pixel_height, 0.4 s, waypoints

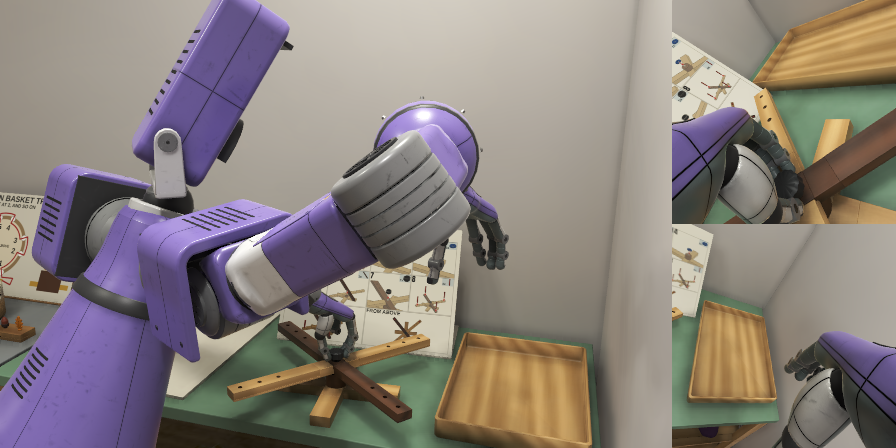R 181 319 935, 0 100 0, 76 0 65, 96, tips 15 -12 123, 21 106 124, 4 106 125, -13 107 122. L 0 608 1251, 0 100 1, -86 0 -51, 22, tips 16 -27 124, 23 -65 125, 7 -64 124, -10 -44 55. Base. Camera 699, 0 26 97, 100 0 0

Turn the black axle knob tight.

R460266380 L335354086499544500485t503472490i498512496m499511496r500501500 B500500500
